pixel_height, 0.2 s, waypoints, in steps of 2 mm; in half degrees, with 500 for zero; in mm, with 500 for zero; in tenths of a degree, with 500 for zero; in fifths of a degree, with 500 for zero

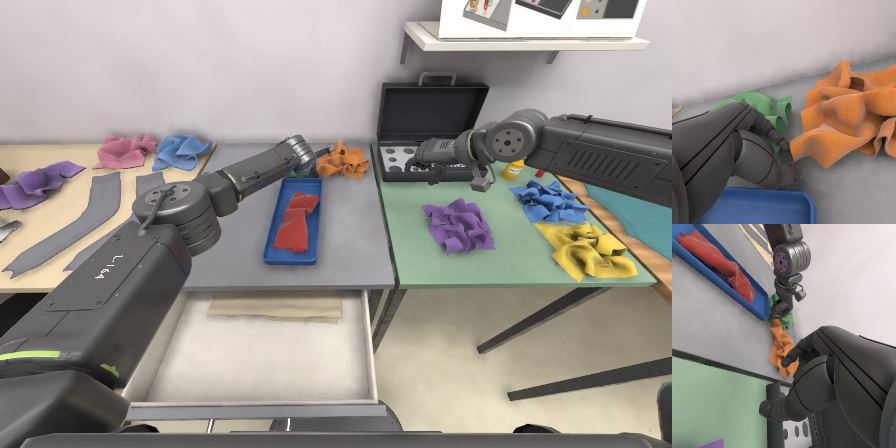R 196 345 448, 0 94 34, -86 -17 47, 30, tips 13 10 105, 13 68 105, 5 36 62, -8 34 55, -18 33 50. L -70 465 624, 30 92 24, 45 8 -89, 10, tips 13 -23 105, 13 -56 106, 5 -36 63, -8 -34 55, -18 -33 50. Base. Head 0 49. Camera 1266, 0 75 66, 100 0 0

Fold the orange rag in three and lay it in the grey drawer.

R419175461500500500499t500501500i500500500m500501500r500500500l500500500 L316173397500500500499t500500500i500500500m500500500r500500500l500500501
